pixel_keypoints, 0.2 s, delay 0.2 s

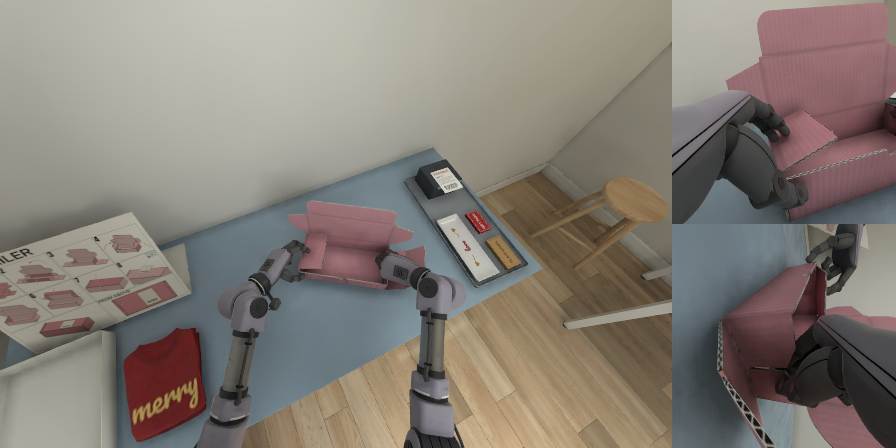R 165 115 795, 2 -28 96, -100 -9 -1, 0, tips 11 43 124, 21 55 125, 5 54 125, -12 43 56, -28 40 51. L -100 120 760, 58 16 80, -12 99 -11, 63, tips 15 -8 124, 24 -85 125, 5 -87 124, -11 -40 66, -27 -38 60. Base. Camera 794, 0 -50 -87

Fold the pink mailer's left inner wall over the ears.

R558581508555555508545554508t508532482i499483492m500483491r500500500l500500500 L437558513466580511469544511t500497500i500502500m500502502r500500501l500500501
